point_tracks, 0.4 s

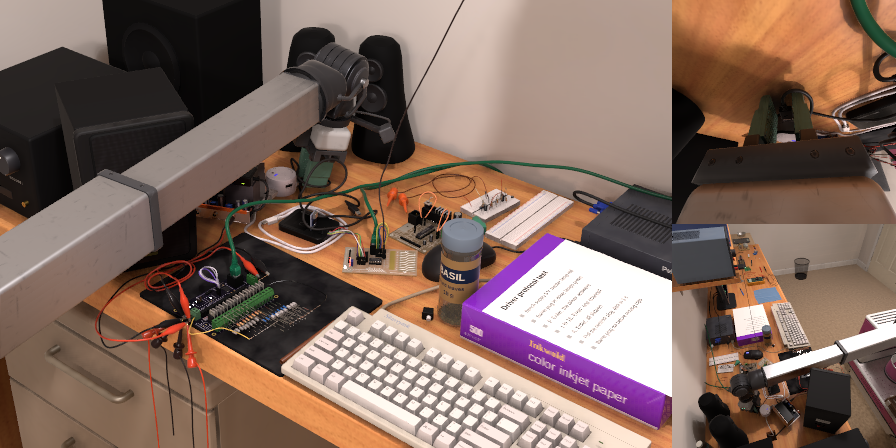R -38 -79 1793, -24 84 49, 31 54 -78, 22. Camera 1661, 1 -84 -53
0: (329.2, 107.3, 1.734)
1: (307.8, 167.3, 1.809)
2: (315.4, 180.7, 1.777)

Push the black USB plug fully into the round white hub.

0: (329.2, 107.4, 1.734)
1: (309.8, 170.9, 1.801)
2: (313.4, 177.2, 1.785)
